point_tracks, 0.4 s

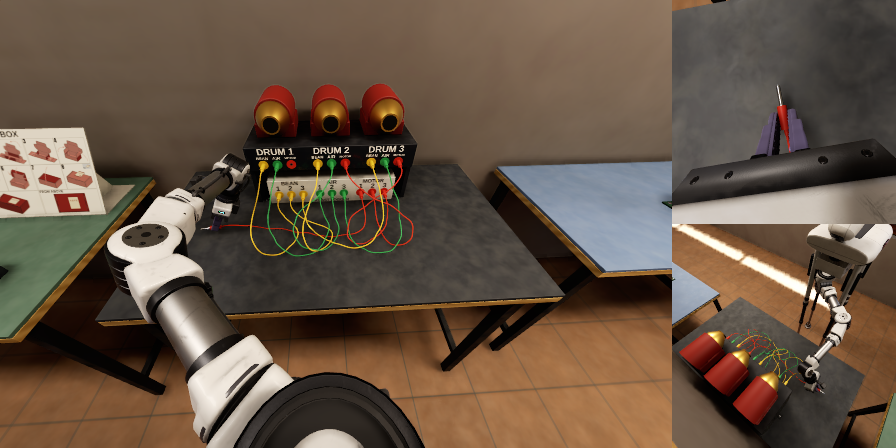R -388 4 775, -49 70 52, -20 -67 71, 13. Base. Head -4 44. Camera 1373, 0 -72 -69
0: (224.3, 196.1, 0.712)
1: (214.3, 227.6, 0.763)
2: (215.9, 220.8, 0.786)
base: (0.000, 0.000, 0.000)
head: (-0.063, 0.765)

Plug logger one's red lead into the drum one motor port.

0: (222.0, 180.3, 0.661)
1: (212.8, 210.4, 0.728)
2: (215.6, 206.3, 0.743)
